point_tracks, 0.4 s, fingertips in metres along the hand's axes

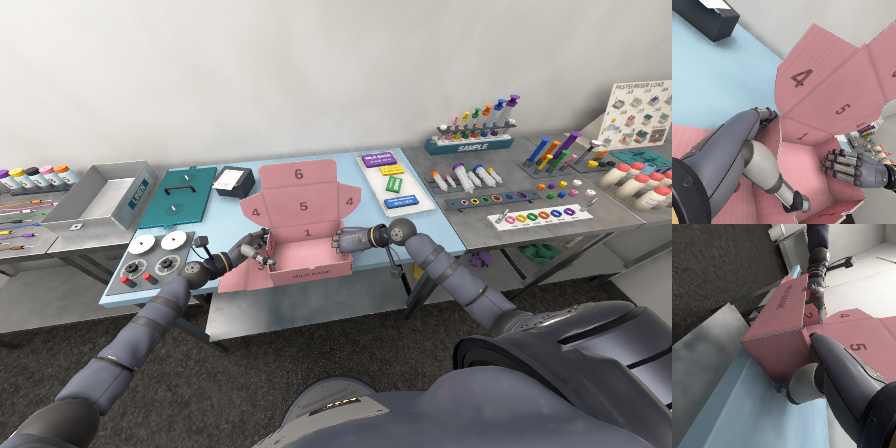R 28 81 735, -21 20 96, -97 6 -22, 9, tips 12 34 124, 21 57 124, 4 58 124, -12 60 121, -28 61 110. L -187 67 690, 97 6 23, 15 61 -78, 96, tips 17 22 117, 21 -116 118, 4 -117 119, -13 -117 116, -28 -114 95. Base. Head -19 50. Camera 1491, 0 -65 -76
0: (354.3, 243.4, 0.620)
1: (347.9, 247.2, 0.738)
2: (339.4, 248.0, 0.732)
3 thumb: (0.012, 0.034, 0.124)
4 index: (0.021, 0.057, 0.124)
5 middle: (0.004, 0.058, 0.124)
6 ring: (-0.012, 0.060, 0.121)
7 little: (-0.028, 0.061, 0.110)
10: (232.5, 243.1, 0.662)
11: (273.2, 258.5, 0.645)
12: (275.5, 232.4, 0.735)
13 thumb: (0.017, 0.022, 0.117)
14 index: (0.021, -0.116, 0.118)
15 middle: (0.004, -0.117, 0.119)
16 ring: (-0.013, -0.117, 0.116)
17 little: (-0.028, -0.114, 0.095)
base: (0.000, 0.000, 0.000)
head: (-0.335, 0.866)

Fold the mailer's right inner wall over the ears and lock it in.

0: (356.1, 241.5, 0.622)
1: (348.8, 244.8, 0.740)
2: (339.4, 246.0, 0.732)
3 thumb: (0.012, 0.033, 0.124)
4 index: (0.021, 0.059, 0.124)
5 middle: (0.004, 0.061, 0.124)
6 ring: (-0.012, 0.062, 0.121)
7 little: (-0.028, 0.064, 0.110)
10: (233.1, 241.8, 0.665)
11: (273.5, 256.7, 0.645)
12: (276.0, 231.8, 0.738)
13 thumb: (0.015, 0.022, 0.117)
base: (0.000, 0.000, -0.001)
head: (-0.333, 0.866)
